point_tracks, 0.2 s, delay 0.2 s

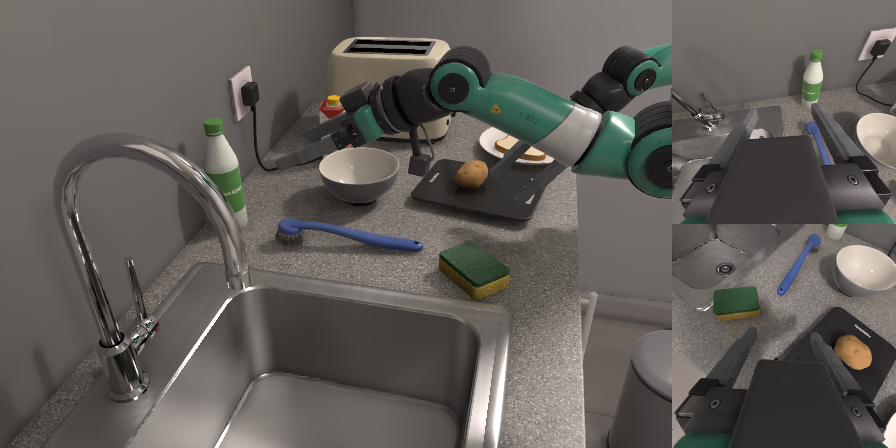R 282 -66 975, -68 69 25, -22 -52 83, 80. L -50 -105 828, -79 26 56, 37 -52 77, 80. Base. Camera 577, -6 -84 -54
0: (566.1, 128.8, 0.945)
1: (523.2, 197.2, 0.933)
2: (495.0, 168.8, 1.016)
10: (370.7, 115.7, 0.761)
11: (313.4, 131.9, 0.866)
12: (283.1, 162.7, 0.789)
base: (0.000, 0.000, 0.000)

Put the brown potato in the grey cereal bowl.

0: (565.9, 128.7, 0.945)
1: (523.1, 197.1, 0.933)
2: (494.9, 168.7, 1.016)
10: (370.7, 115.6, 0.761)
11: (313.3, 131.8, 0.866)
12: (283.0, 162.5, 0.789)
base: (0.034, -0.095, -0.001)
